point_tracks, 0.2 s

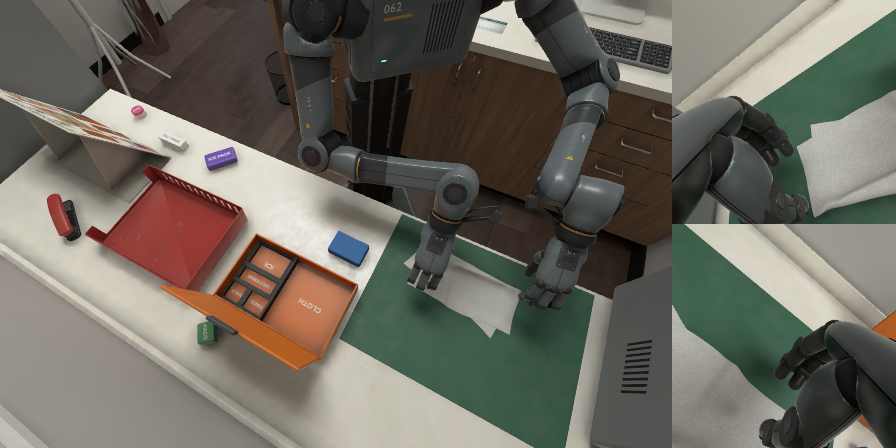R 223 112 750, 8 45 89, -43 82 -38, 42, tips 17 18 123, 26 76 125, 6 76 125, -15 77 121. L 423 133 702, 3 49 87, 33 -83 46, 41, tips 17 -18 123, 26 -75 125, 6 -75 125, -15 -76 121. Base. Camera 800, -5 -45 -89
0: (441.0, 251.4, 0.643)
1: (434.0, 259.2, 0.761)
2: (425.7, 282.3, 0.738)
3: (0.017, 0.018, 0.123)
4: (0.026, 0.076, 0.125)
5: (0.006, 0.076, 0.125)
6: (-0.015, 0.077, 0.121)
10: (559.5, 262.5, 0.597)
11: (528.5, 271.1, 0.715)
12: (527.1, 296.4, 0.688)
13: (0.017, -0.018, 0.123)
14: (0.026, -0.075, 0.125)
15: (0.006, -0.075, 0.125)
16: (-0.015, -0.076, 0.121)
base: (0.000, 0.000, 0.000)

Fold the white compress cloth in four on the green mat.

0: (439.0, 251.0, 0.645)
1: (432.2, 258.9, 0.764)
2: (422.9, 281.5, 0.741)
3: (0.016, 0.017, 0.124)
4: (0.027, 0.076, 0.125)
5: (0.006, 0.076, 0.124)
6: (-0.016, 0.077, 0.121)
10: (551.9, 287.0, 0.592)
11: (523.8, 290.7, 0.711)
12: (518.7, 316.3, 0.686)
14: (0.026, -0.076, 0.125)
